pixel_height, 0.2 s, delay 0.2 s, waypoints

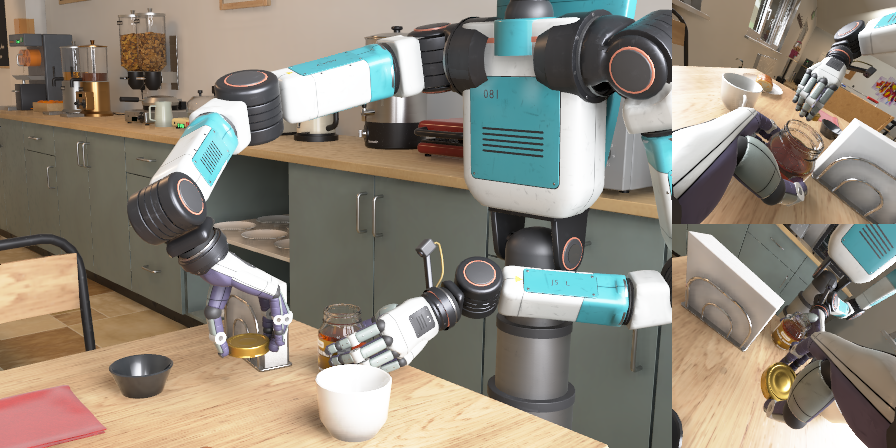R -118 360 1023, 1 100 1, 87 -1 50, 51, tips 16 15 122, 21 81 123, 4 81 123, -12 73 120, -28 75 108. L 9 393 1107, -88 42 23, 25 0 97, 62, tips 16 -8 123, 21 -84 123, 4 -85 123, -12 -83 119, -28 -79 106. Camera 437, 0 19 98, 100 0 0

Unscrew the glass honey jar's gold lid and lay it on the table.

R242379026499511501485t503536488i499472495m501486497r500500500 L341343045500500502486t500470493i500522498m500508499r500507499l500500500
